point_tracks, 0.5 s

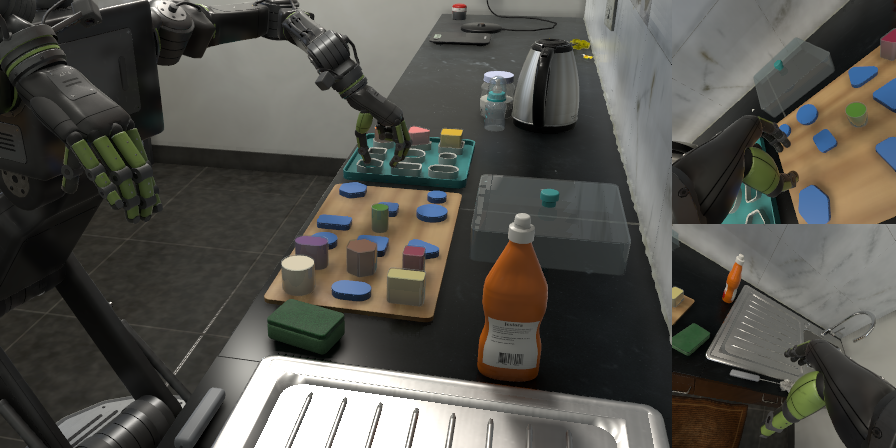R -242 -33 800, 1 90 43, 87 21 -46, 96, tips 15 -12 123, 21 106 124, 4 106 125, -13 107 122, -28 104 102. L 86 -127 1445, 1 90 44, -97 -10 22, 37, tips 15 -21 125, 23 -72 125, 7 -73 125, -10 -40 66, -22 -39 60. Base. Camera 602, -1 -90 -43
0: (90.4, 81.5, 0.748)
1: (69.3, 182.4, 0.827)
2: (148.7, 202.8, 0.774)
3: (0.015, -0.012, 0.123)
4: (0.021, 0.106, 0.124)
5: (0.004, 0.106, 0.125)
6: (-0.013, 0.107, 0.122)
7: (-0.028, 0.104, 0.102)
10: (380.7, 96.3, 1.392)
11: (365.4, 155.9, 1.451)
12: (394.3, 158.1, 1.438)
13: (0.015, -0.021, 0.125)
14: (0.023, -0.072, 0.125)
15: (0.007, -0.073, 0.125)
16: (-0.010, -0.040, 0.066)
17: (-0.022, -0.039, 0.060)
base: (0.000, 0.000, 0.000)

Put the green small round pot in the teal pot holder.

0: (90.6, 82.1, 0.748)
1: (69.5, 183.0, 0.826)
2: (149.0, 203.4, 0.773)
10: (379.6, 116.4, 1.289)
11: (363.1, 179.8, 1.347)
12: (394.4, 182.4, 1.335)
15: (0.007, -0.073, 0.126)
17: (-0.021, -0.039, 0.060)
